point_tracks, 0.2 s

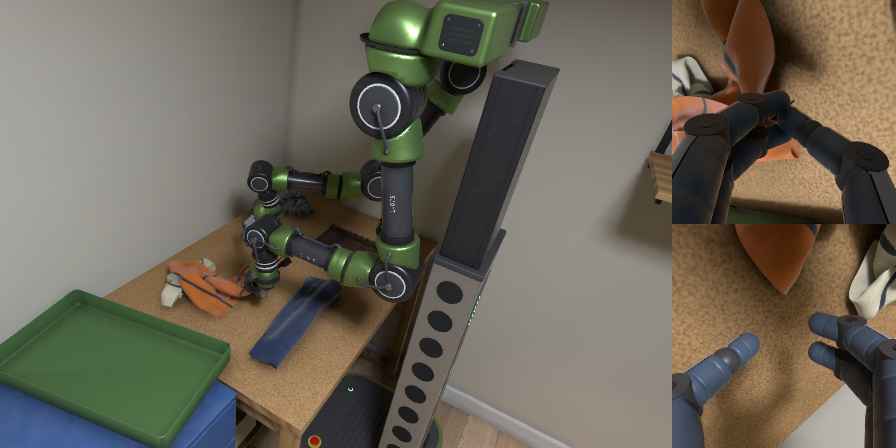R -259 54 1442, -43 81 40, -82 -17 -54, 34, tips 0 -26 145, 12 25 147, -12 25 146. L -234 180 1270, -40 44 80, 47 85 -23, 0, tips 0 4 145, 12 -5 148, -12 0 145. Base. Camera 939, 13 -84 -52
0: (268.4, 209.2, 1.394)
1: (262.1, 241.1, 1.457)
2: (246.6, 238.5, 1.428)
3: (0.000, -0.026, 0.145)
4: (0.012, 0.025, 0.147)
5: (-0.012, 0.025, 0.146)
10: (263.9, 271.5, 1.174)
11: (253.8, 289.6, 1.268)
12: (250.8, 283.4, 1.273)
13: (0.000, 0.004, 0.145)
14: (0.012, -0.005, 0.148)
15: (-0.012, 0.000, 0.145)
base: (0.000, 0.000, 0.000)

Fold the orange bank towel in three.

0: (265.4, 212.0, 1.390)
1: (260.0, 243.3, 1.457)
2: (245.1, 242.9, 1.421)
4: (0.012, 0.026, 0.146)
10: (264.0, 271.5, 1.174)
11: (253.9, 289.6, 1.268)
12: (250.8, 283.4, 1.273)
13: (0.000, -0.018, 0.132)
14: (0.012, 0.017, 0.136)
15: (-0.012, 0.012, 0.138)
